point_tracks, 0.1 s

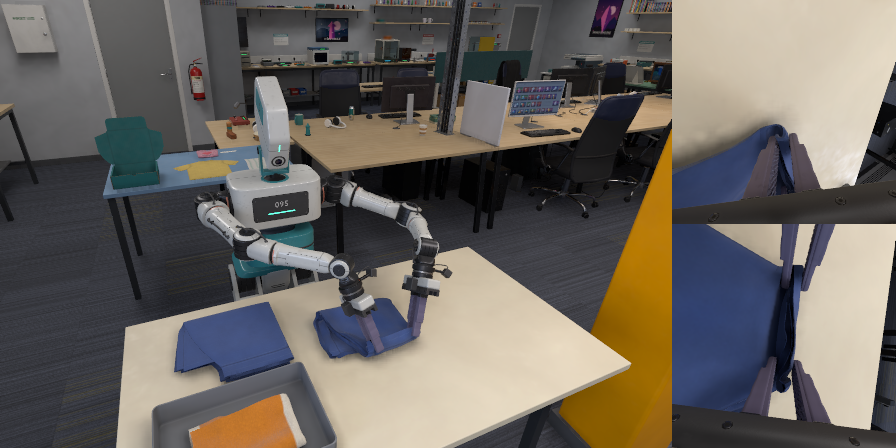R 116 354 1147, 39 91 15, 41 -2 -91, 24. L 235 327 1201, -19 98 -10, 41 -2 -91, 17. Base. Camera 1635, 1 -89 -46
0: (359.4, 308.3, 1.129)
1: (371.2, 342.5, 1.167)
2: (378.8, 346.5, 1.127)
10: (418.5, 291.2, 1.214)
11: (415.7, 331.7, 1.184)
12: (408.5, 328.9, 1.218)
base: (0.000, 0.000, 0.000)

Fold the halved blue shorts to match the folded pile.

0: (360.3, 309.2, 1.126)
1: (372.7, 343.9, 1.162)
2: (380.3, 347.6, 1.121)
10: (419.2, 292.1, 1.211)
11: (417.7, 333.1, 1.175)
12: (409.0, 330.1, 1.216)
